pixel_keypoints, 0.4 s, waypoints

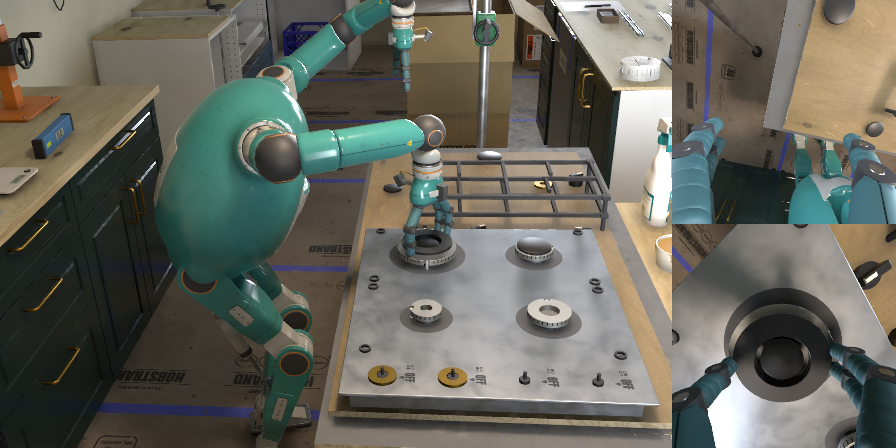R 191 31 1621, 5 89 45, 65 -37 66, 97, tips 0 -59 146, 12 54 147, -12 56 147. L 191 -413 2194, 5 89 46, 7 46 -89, 126, tips 0 75 145, 12 -74 147, -12 -74 147. Base. Camera 868, -5 -89 -45

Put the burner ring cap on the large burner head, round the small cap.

R589442500574536501604506499t500499500i500501500m500501501 L565219500 B500500500
